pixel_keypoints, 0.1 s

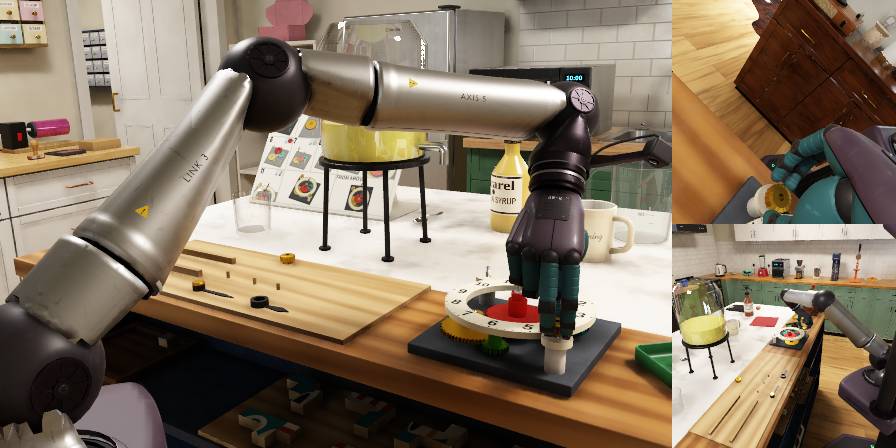R 242 102 704, 4 97 25, -40 24 -88, 26, tips 15 26 124, 24 66 125, 6 67 125, -10 42 56, -22 42 51. Base. Camera 359, -3 -97 -25

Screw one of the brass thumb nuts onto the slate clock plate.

R727476501709623512733653489t500494500i500507500m500507500r500499503l501498505 B500500500
